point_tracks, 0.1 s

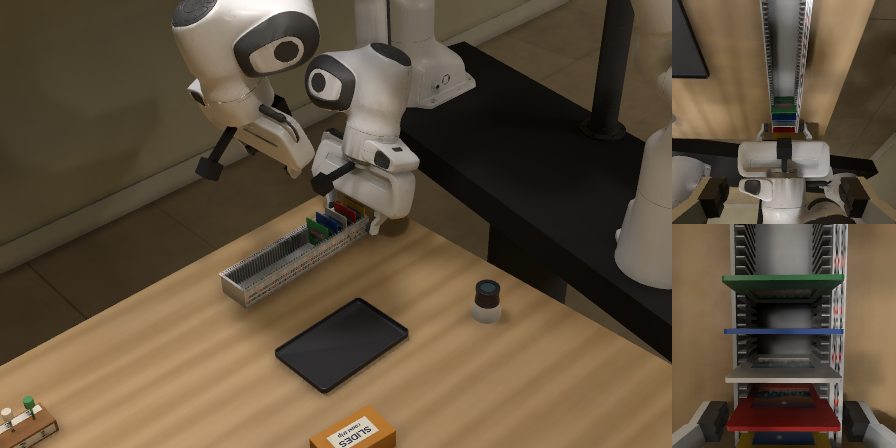R 28 -14 1540, -21 91 36, -69 -40 60, 80. L -95 -98 1343, 29 62 73, -69 -40 60, 80. Camera 1675, -4 -81 -58
0: (367.5, 147.4, 1.497)
1: (373.1, 226.2, 1.510)
2: (331.3, 203.1, 1.570)
10: (240.6, 97.5, 1.255)
11: (248.7, 144.3, 1.373)
12: (292.7, 168.4, 1.313)

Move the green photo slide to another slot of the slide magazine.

0: (371.0, 132.6, 1.488)
1: (376.6, 212.1, 1.500)
2: (334.4, 189.3, 1.561)
